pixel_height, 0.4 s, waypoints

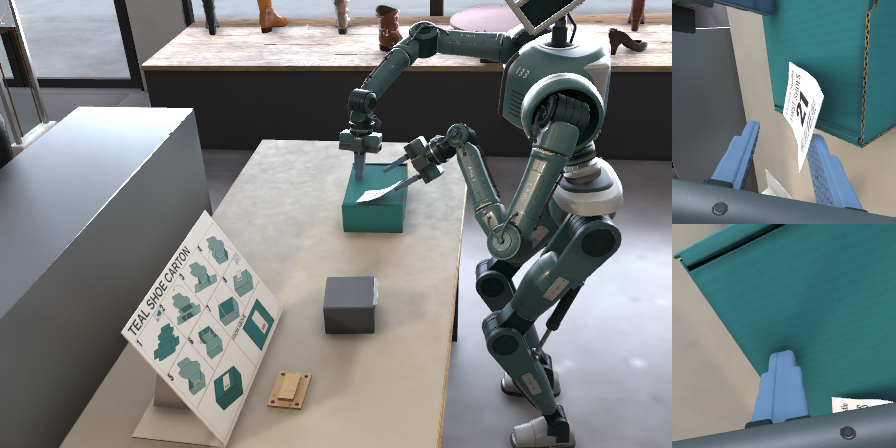R -1 961 1851, -10 98 -18, 95 4 -30, 0. L 88 905 1712, -82 56 13, 47 78 -40, 43. Base. Camera 1060, -4 52 86, 100 7 0

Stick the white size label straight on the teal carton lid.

R370171108500499501501 L385187166464525478537 B500500500
